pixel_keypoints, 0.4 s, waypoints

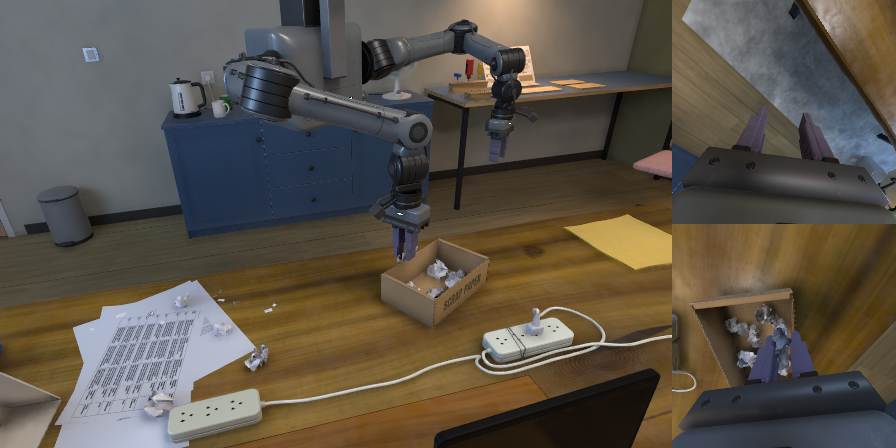R 160 65 981, 4 89 45, -74 -28 61, 21. L 526 -223 1375, 4 89 45, -65 37 -67, 45. Base. Camera 624, -4 -89 -45

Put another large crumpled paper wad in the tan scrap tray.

R593484529594553534586549521 L664342500655401500663393500 B500500500
